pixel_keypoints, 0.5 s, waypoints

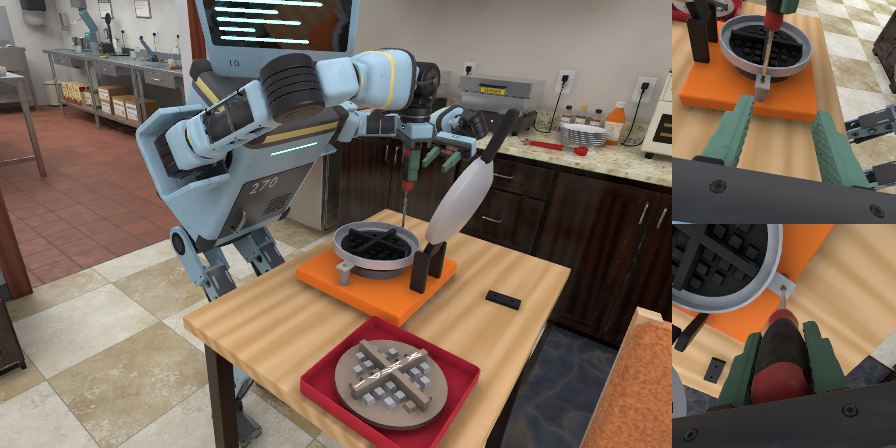R 173 -121 960, -1 90 43, -15 -42 89, 32. L 269 -160 1103, -64 61 -47, -74 -32 60, 49. Base. Camera 520, 5 -90 -42

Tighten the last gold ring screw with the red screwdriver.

R578348503569425519575424482 L620376500 B500500500
